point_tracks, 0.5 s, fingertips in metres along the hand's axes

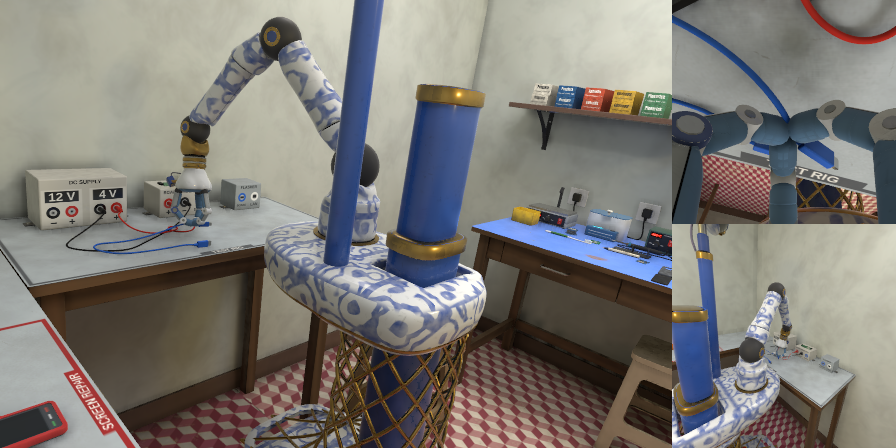R -375 5 1222, -4 100 5, 87 1 48, 1, tips 0 -5 134, 10 6 133, -8 4 133. Base. Camera 417, 12 -96 -27
0: (193.1, 178.8, 1.217)
1: (187.7, 224.7, 1.217)
2: (195.9, 224.8, 1.227)
3 thumb: (0.000, -0.005, 0.134)
4 index: (0.010, 0.006, 0.133)
5 middle: (-0.008, 0.004, 0.133)
base: (0.000, 0.000, 0.000)

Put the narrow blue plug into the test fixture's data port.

0: (194.9, 174.8, 1.224)
1: (189.7, 220.5, 1.224)
2: (197.7, 220.6, 1.234)
3 thumb: (0.000, 0.000, 0.130)
4 index: (0.005, 0.003, 0.130)
5 middle: (-0.004, 0.002, 0.130)
